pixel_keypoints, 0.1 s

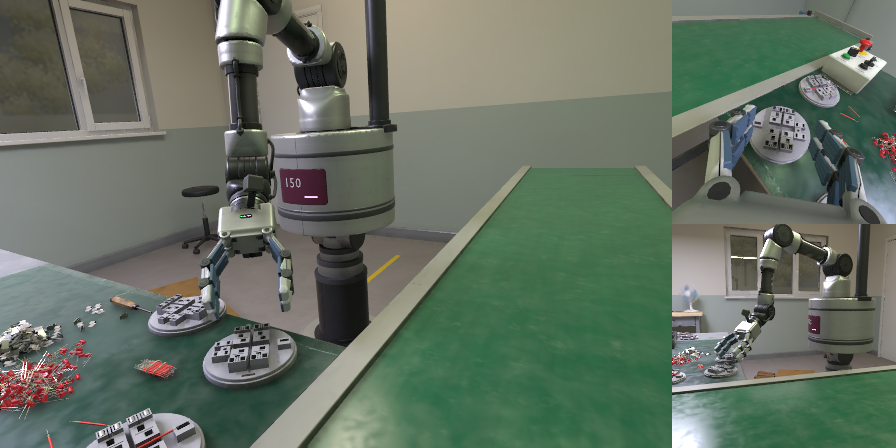R -119 101 522, 15 73 -66, -99 10 -11, 85. Camera 298, -7 -96 -25

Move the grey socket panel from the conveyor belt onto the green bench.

R409472503459555508357572500
